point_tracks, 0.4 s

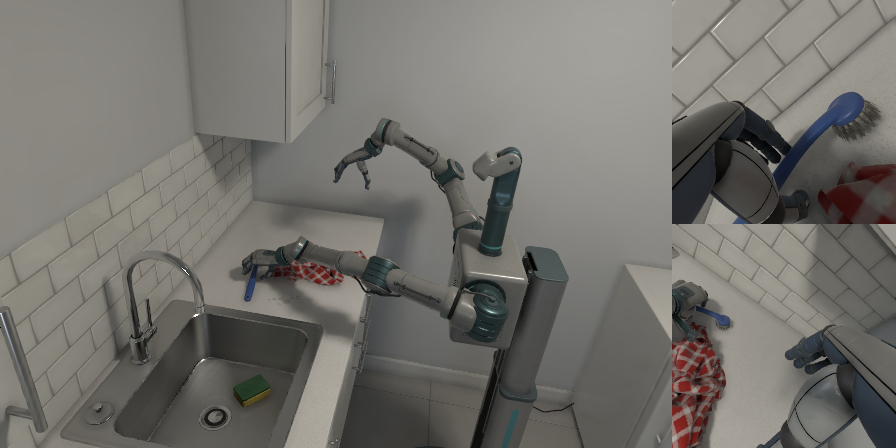R 53 -142 1664, -5 88 47, -94 -20 28, 93, tips 15 -10 122, 21 103 119, 4 105 123, -13 105 119, -28 101 98. L -279 169 1679, -42 74 52, 87 50 -1, 40, tips 16 -20 121, 21 -74 123, 4 -75 122, -12 -77 120, -27 -79 107. Camera 1881, 5 -88 -47
0: (352.7, 148.4, 1.608)
1: (366.0, 184.7, 1.648)
2: (334.9, 178.8, 1.679)
3: (0.015, -0.010, 0.122)
4: (0.021, 0.103, 0.119)
5: (0.004, 0.105, 0.123)
6: (-0.013, 0.105, 0.119)
7: (-0.028, 0.101, 0.098)
10: (266.6, 246.9, 1.616)
11: (262.1, 276.0, 1.679)
12: (247.2, 267.4, 1.679)
13: (0.016, -0.020, 0.121)
14: (0.021, -0.074, 0.123)
15: (0.004, -0.075, 0.122)
16: (-0.012, -0.077, 0.120)
17: (-0.027, -0.079, 0.107)

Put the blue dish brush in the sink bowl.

0: (352.8, 148.4, 1.608)
1: (366.1, 184.7, 1.648)
2: (334.9, 178.8, 1.679)
10: (266.7, 246.8, 1.616)
11: (261.0, 275.3, 1.678)
12: (248.3, 267.9, 1.679)
13: (0.015, -0.025, 0.122)
14: (0.021, -0.069, 0.123)
15: (0.004, -0.070, 0.123)
16: (-0.012, -0.072, 0.120)
17: (-0.027, -0.073, 0.108)
